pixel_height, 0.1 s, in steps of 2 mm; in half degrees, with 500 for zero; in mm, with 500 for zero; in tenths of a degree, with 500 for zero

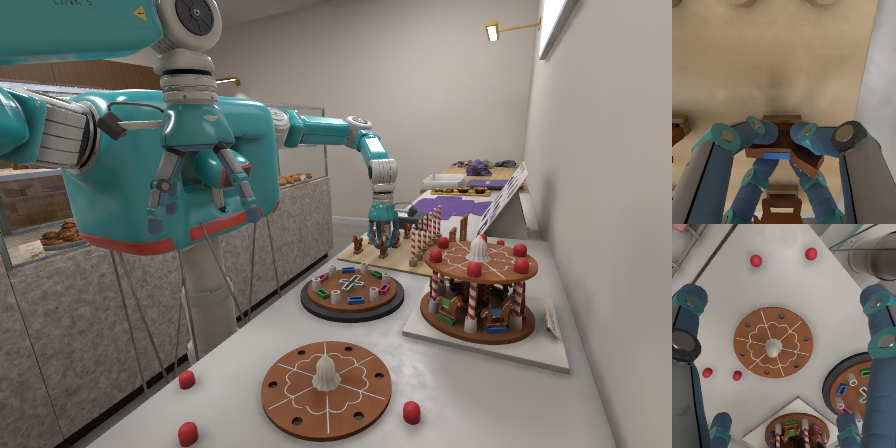R -167 88 412, 0 100 -1, 46 1 89, 126, tips 0 -73 123, 72 0 123, 0 72 123, -72 0 123. L 124 325 923, 0 100 0, 23 0 -97, 17, tips 0 16 123, 15 0 123, 0 -15 124, -15 0 123. Base. Camera 1224, -1 27 96, 100 5 0

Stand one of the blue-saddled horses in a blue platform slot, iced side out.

R207209568 L382243449500500500483t500496500i495500500m500506500r506500500 B500500500
